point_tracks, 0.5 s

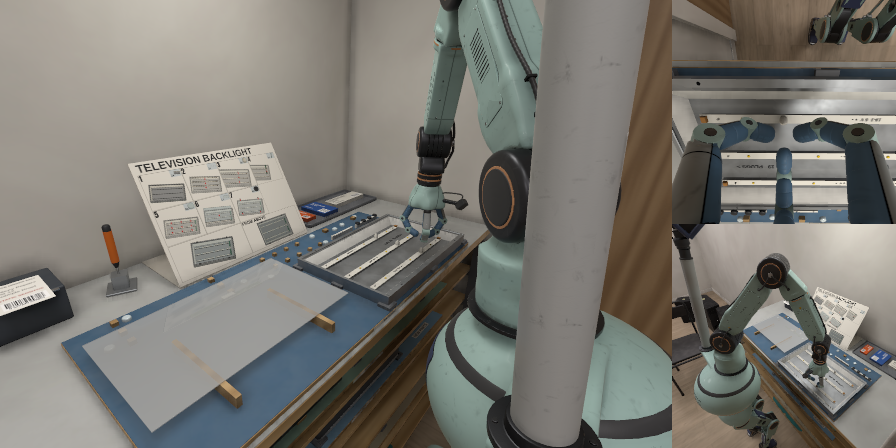R 229 37 930, -2 93 38, -93 12 -34, 23, tips 0 -20 132, 17 10 133, -17 10 132. Base. Camera 440, 1 -93 -37
0: (426.4, 193.9, 0.884)
1: (428.0, 236.0, 0.937)
2: (414.3, 238.2, 0.922)
3: (0.000, -0.020, 0.132)
4: (0.017, 0.010, 0.133)
5: (-0.017, 0.010, 0.132)
base: (0.000, 0.000, 0.000)

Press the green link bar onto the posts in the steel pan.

0: (426.4, 193.5, 0.884)
1: (439.6, 233.8, 0.950)
2: (402.1, 239.9, 0.909)
3: (0.000, -0.064, 0.150)
4: (0.057, 0.033, 0.150)
5: (-0.057, 0.032, 0.150)
